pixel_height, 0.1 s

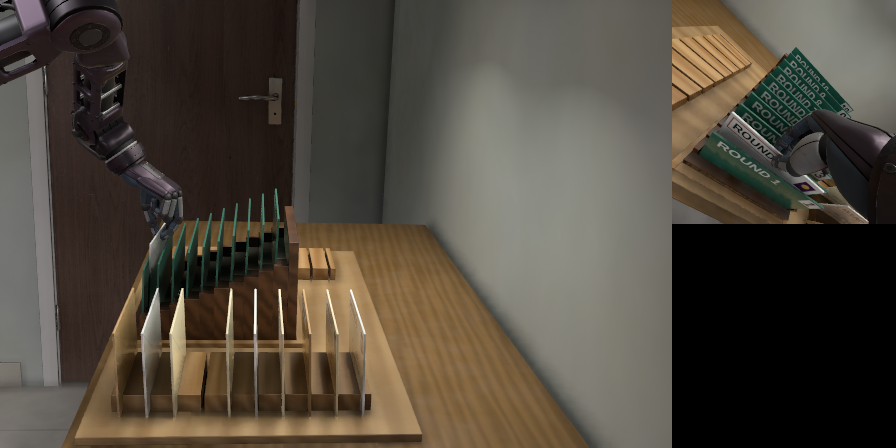R -268 367 1261, -2 100 -2, 100 2 3, 0, tips 13 33 104, 20 44 105, 5 44 105, -8 35 48, -18 35 43. Base. Camera 521, 1 26 96, 100 -4 0

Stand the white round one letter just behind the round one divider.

R161232150499501501501t501511496i498494498m500493497r500501499l500500500 B500500500
